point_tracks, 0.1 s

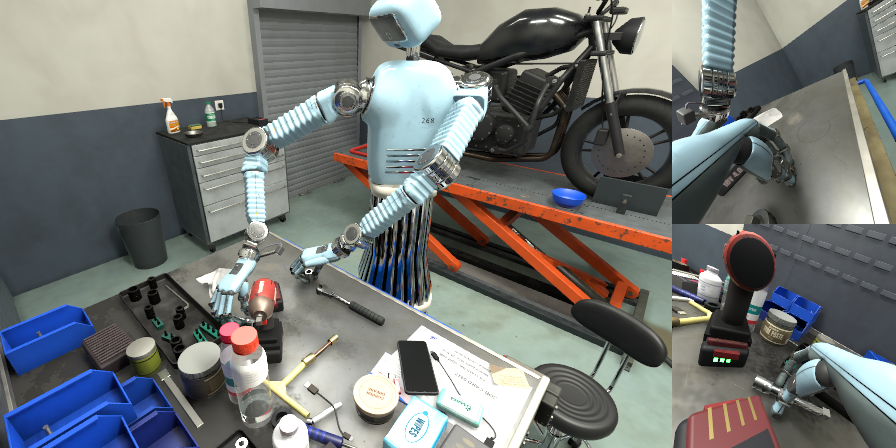R -270 262 983, 21 92 34, -50 40 -77, 29, tips 16 66 127, 24 111 128, 7 112 127, -11 112 123, -28 115 106. L -84 171 1146, 3 83 55, 99 6 -14, 15, tips 18 -75 127, 25 -104 127, 6 -107 127, -11 -99 123, -28 -101 106. Camera 702, -1 -89 -46
0: (226.9, 278.7, 0.942)
1: (246.3, 309.8, 1.002)
2: (234.1, 320.2, 0.964)
3: (0.016, 0.066, 0.127)
4: (0.024, 0.111, 0.128)
5: (0.007, 0.112, 0.127)
6: (-0.011, 0.112, 0.123)
7: (-0.028, 0.115, 0.106)
10: (307.2, 245.6, 1.080)
11: (314.9, 274.7, 1.144)
12: (304.8, 273.9, 1.148)
13: (0.018, -0.075, 0.127)
14: (0.025, -0.104, 0.127)
15: (0.006, -0.107, 0.127)
16: (-0.011, -0.099, 0.123)
17: (-0.028, -0.101, 0.106)

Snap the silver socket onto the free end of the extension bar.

0: (227.0, 278.9, 0.942)
1: (245.4, 310.8, 0.999)
2: (235.4, 319.4, 0.968)
3: (0.016, 0.071, 0.127)
4: (0.024, 0.106, 0.127)
5: (0.007, 0.107, 0.127)
6: (-0.012, 0.107, 0.123)
7: (-0.027, 0.110, 0.106)
10: (307.1, 245.5, 1.080)
11: (312.7, 274.5, 1.145)
12: (306.8, 274.1, 1.147)
13: (0.020, -0.092, 0.120)
14: (0.023, -0.092, 0.124)
15: (0.006, -0.097, 0.125)
